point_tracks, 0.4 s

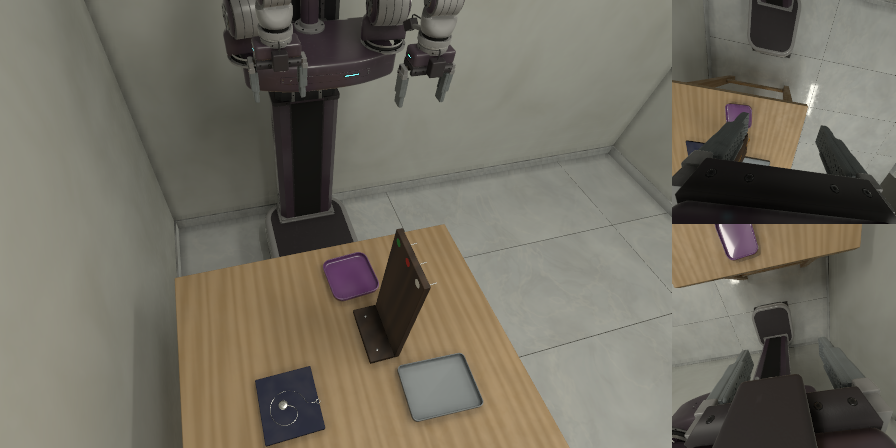R -129 -300 933, -5 62 78, -96 18 -21, 94. L 197 -298 964, -5 62 78, 96 -18 21, 94. Base. Camera 973, 5 -62 -78
0: (275.1, 39.8, 0.839)
1: (302.9, 88.2, 0.945)
2: (253.2, 94.0, 0.921)
10: (430.9, 47.3, 0.870)
11: (440.9, 93.4, 0.976)
12: (396.3, 99.1, 0.952)
base: (0.000, 0.000, 0.000)

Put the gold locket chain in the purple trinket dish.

0: (275.6, 40.1, 0.839)
1: (303.3, 88.5, 0.945)
2: (253.6, 94.2, 0.921)
10: (431.1, 47.8, 0.870)
11: (441.1, 93.8, 0.976)
12: (396.5, 99.5, 0.952)
base: (0.037, 0.104, -0.161)
